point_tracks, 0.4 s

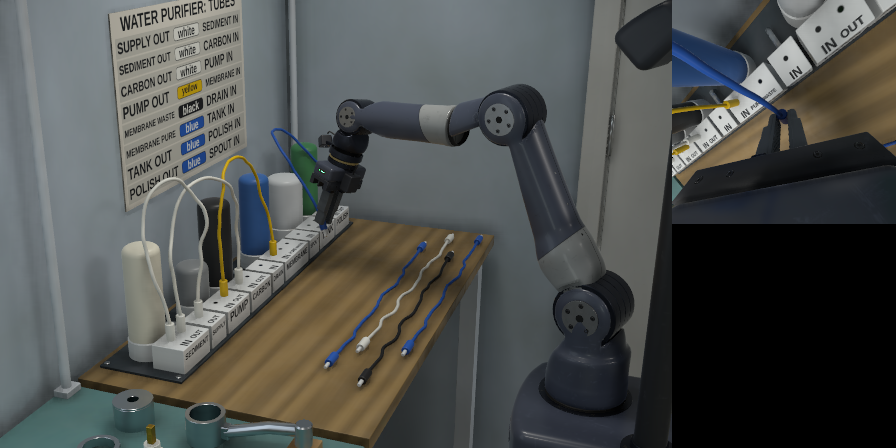R -24 -13 1858, -31 89 34, 64 -7 76, 14. Base. Camera 1526, 0 -94 -34
0: (341.2, 163.5, 1.817)
1: (317.9, 217.1, 1.845)
2: (328.5, 216.0, 1.871)
base: (0.000, 0.000, 0.000)

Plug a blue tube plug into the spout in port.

0: (340.1, 174.0, 1.856)
1: (304.5, 213.4, 1.905)
2: (308.7, 211.0, 1.922)
